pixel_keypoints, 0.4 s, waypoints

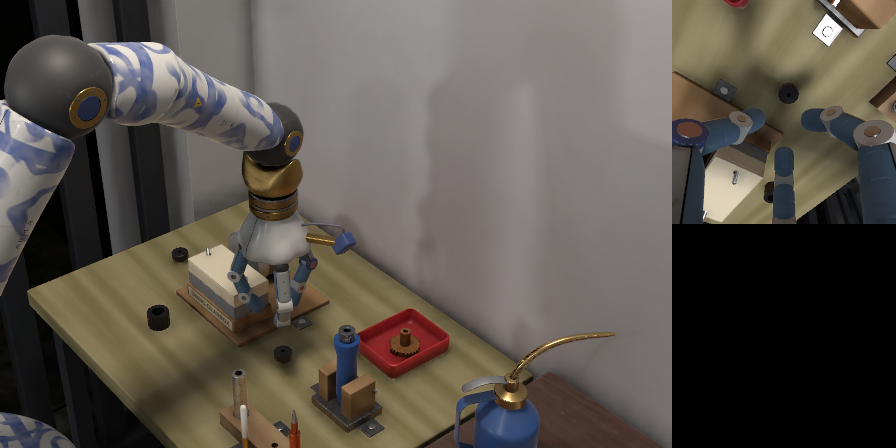R -77 106 1424, -1 84 55, -72 38 -58, 35, tips 0 -27 146, 22 12 145, -21 12 146. Base. Camera 950, 0 -84 -55

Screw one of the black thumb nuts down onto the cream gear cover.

R443540509458642505434664510t500504499i497498499m504497499 B500500500
